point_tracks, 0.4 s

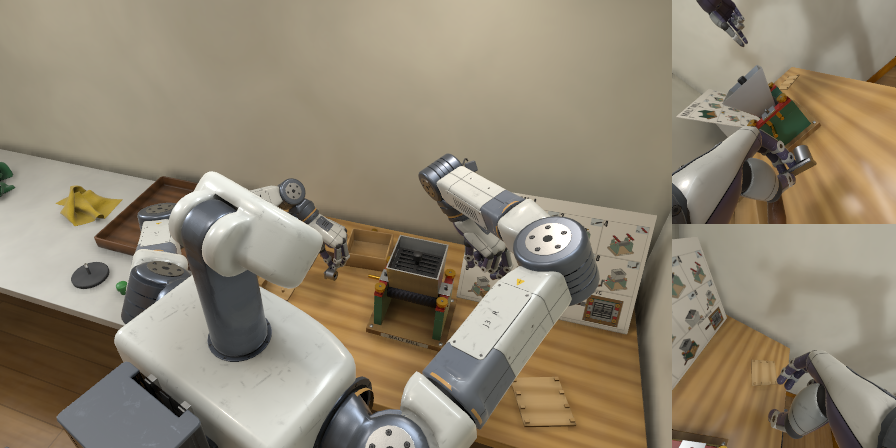R 305 89 1071, 3 77 63, 83 33 -45, 35, tips 15 22 125, 24 72 125, 6 72 126, -10 41 66, -21 39 60. L -4 106 1365, 16 81 57, -88 -14 45, 0, tips 16 -38 124, 28 -51 124, 7 -54 125, -10 -43 56, -22 -42 51. Base. Camera 1780, -3 -78 -63
0: (491.8, 220.7, 0.995)
1: (470.0, 261.0, 1.084)
2: (495.6, 270.8, 1.059)
3: (0.015, 0.022, 0.125)
4: (0.024, 0.072, 0.125)
5: (0.006, 0.072, 0.126)
6: (-0.010, 0.041, 0.066)
7: (-0.021, 0.039, 0.060)
10: (325.7, 226.7, 1.297)
11: (330.0, 262.6, 1.370)
12: (336.7, 264.0, 1.361)
13: (0.016, -0.038, 0.124)
14: (0.028, -0.051, 0.124)
15: (0.007, -0.054, 0.125)
16: (-0.010, -0.043, 0.056)
17: (-0.022, -0.042, 0.051)
base: (0.000, 0.000, 0.000)

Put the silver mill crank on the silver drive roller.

0: (491.8, 220.9, 0.995)
1: (470.0, 261.2, 1.084)
2: (495.6, 270.9, 1.059)
3: (0.015, 0.021, 0.125)
4: (0.024, 0.072, 0.126)
5: (0.006, 0.072, 0.125)
10: (346.3, 225.2, 1.300)
11: (350.0, 260.8, 1.373)
12: (357.0, 261.7, 1.366)
13: (0.021, -0.075, 0.104)
14: (0.020, -0.038, 0.118)
15: (0.005, -0.036, 0.115)
16: (-0.010, -0.042, 0.056)
17: (-0.021, -0.042, 0.051)
